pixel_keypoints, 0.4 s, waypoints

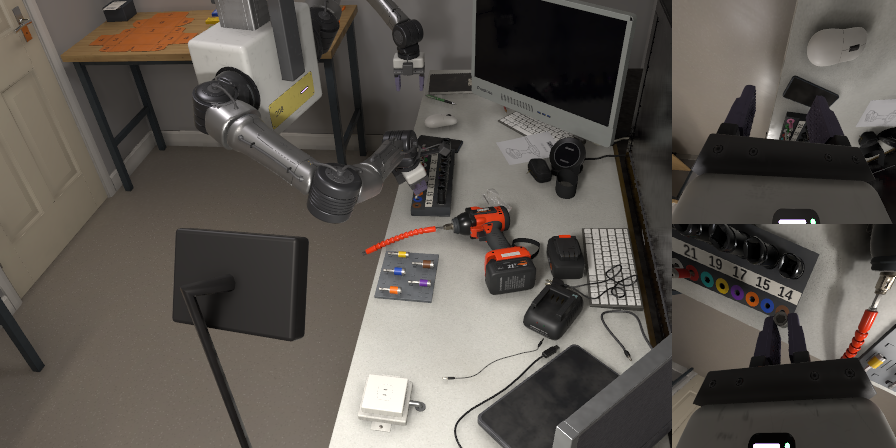R 224 -105 1672, 37 55 75, 35 67 -66, 13. L 242 -453 2002, 12 77 62, 97 3 -22, 64. Base. Camera 1091, -12 -77 -62

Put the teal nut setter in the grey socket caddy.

R554380572577400562581404568 L571240500 B500500500
